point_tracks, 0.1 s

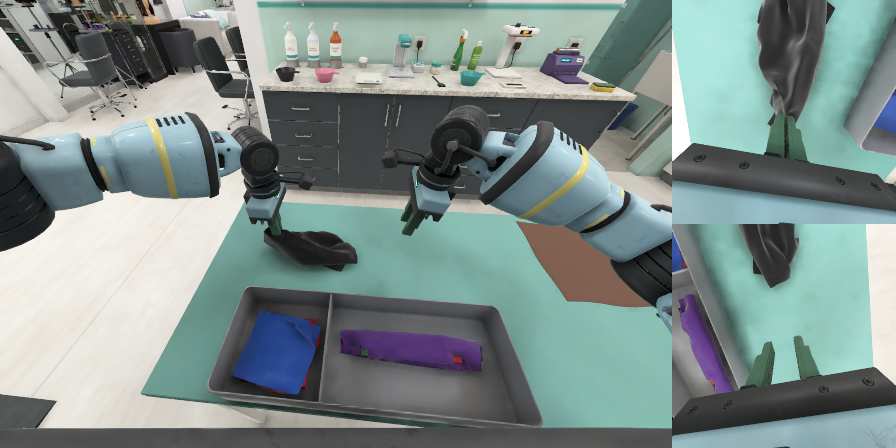R 155 -1 519, -16 64 75, 11 -74 66, 28. L -144 11 580, 1 67 74, -11 73 -67, 2. Base. Head 0 46. Camera 1348, 0 -70 -72
0: (432.1, 179.2, 0.429)
1: (407.6, 230.9, 0.503)
2: (405.7, 214.3, 0.535)
10: (264.3, 188.9, 0.492)
11: (274.4, 231.0, 0.573)
12: (277.0, 224.1, 0.588)
base: (0.000, 0.000, 0.000)
head: (-0.001, 0.801)

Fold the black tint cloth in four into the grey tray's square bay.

0: (423.1, 183.5, 0.439)
1: (401.0, 233.8, 0.513)
2: (399.5, 217.6, 0.545)
10: (258.3, 195.1, 0.509)
11: (268.7, 235.9, 0.588)
12: (271.4, 228.8, 0.604)
